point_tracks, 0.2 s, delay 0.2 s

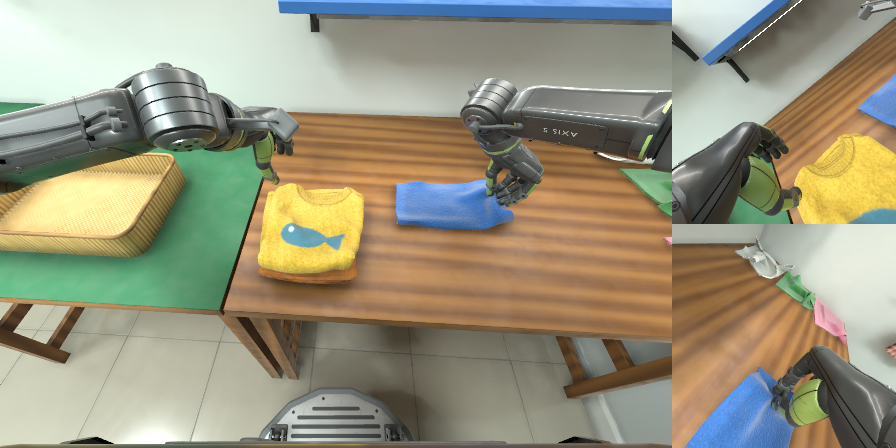R 343 -69 608, 0 62 79, 100 4 -3, 1, tips 15 34 124, 21 49 125, 8 49 125, -13 47 122, -28 48 109. L -97 -106 500, 12 48 87, -22 87 -45, 49, tips 15 -15 124, 21 -79 126, 4 -80 125, -12 -80 122, -28 -82 109. Base. Head 0 52. Camera 488, 0 -62 -78
0: (527.2, 142.8, 0.513)
1: (492.3, 190.2, 0.608)
2: (502.2, 190.5, 0.607)
3: (0.015, 0.034, 0.124)
4: (0.021, 0.049, 0.125)
5: (0.008, 0.049, 0.125)
6: (-0.013, 0.047, 0.122)
7: (-0.028, 0.048, 0.109)
10: (254.0, 103.7, 0.396)
11: (272.6, 177.7, 0.484)
12: (285.0, 146.9, 0.516)
13: (0.015, -0.015, 0.124)
14: (0.021, -0.079, 0.126)
15: (0.004, -0.080, 0.125)
16: (-0.012, -0.080, 0.122)
17: (-0.028, -0.082, 0.109)
base: (0.000, 0.000, 0.000)
head: (-0.001, 0.899)

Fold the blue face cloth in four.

0: (529.4, 153.0, 0.530)
1: (495.2, 197.5, 0.625)
2: (504.8, 197.8, 0.624)
3: (0.020, 0.074, 0.103)
4: (0.018, 0.024, 0.112)
5: (0.005, 0.038, 0.119)
10: (254.2, 103.8, 0.396)
11: (272.8, 177.7, 0.484)
12: (285.1, 147.0, 0.516)
14: (0.021, -0.079, 0.125)
15: (0.004, -0.079, 0.125)
head: (0.001, 0.899)
